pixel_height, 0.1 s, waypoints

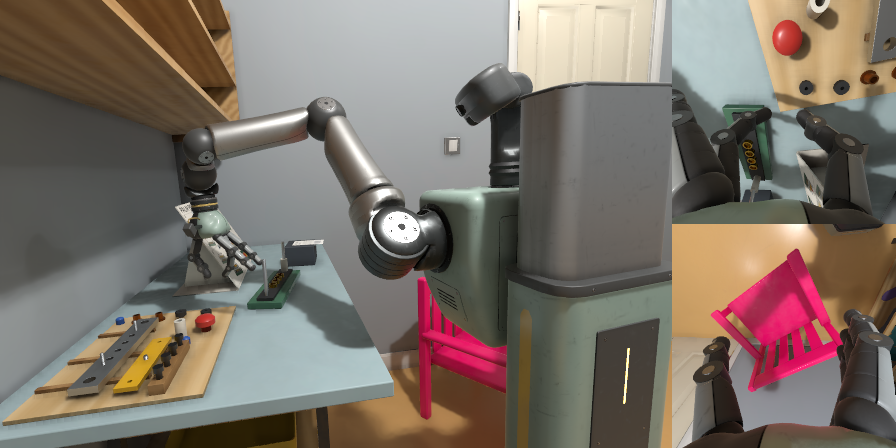R 626 204 1188, 0 100 0, -96 0 -27, 126, tips 0 -75 145, 23 74 147, 0 74 147, -23 74 147. L -299 219 779, 6 100 -1, -99 6 16, 28, tips 0 24 145, 23 -103 129, 0 -22 147, -23 -102 129. Base. Camera 338, -1 15 99, 100 6 0

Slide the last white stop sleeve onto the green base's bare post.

R514218134500500500500 L187293093499498501501t500500500i500500500m500500500r500500500 B500500500
